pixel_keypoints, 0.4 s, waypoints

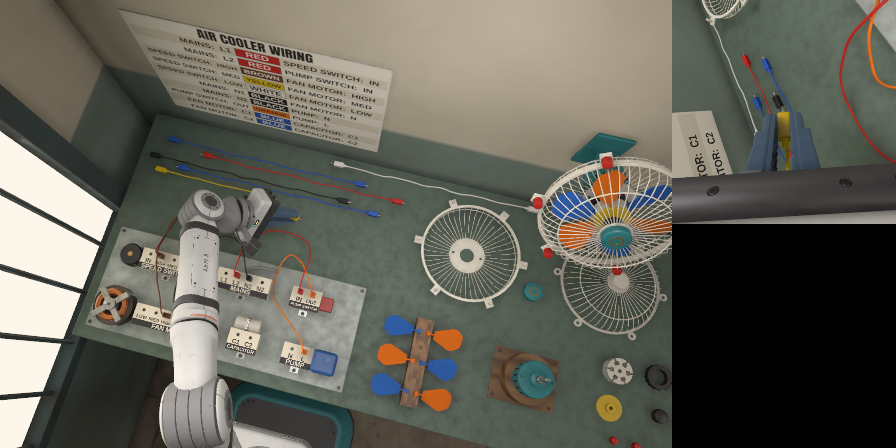R -101 -16 1149, 69 3 72, -51 73 46, 11. Base. Camera 1255, 0 -27 -96

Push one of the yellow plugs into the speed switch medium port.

R363528475406511491400517488
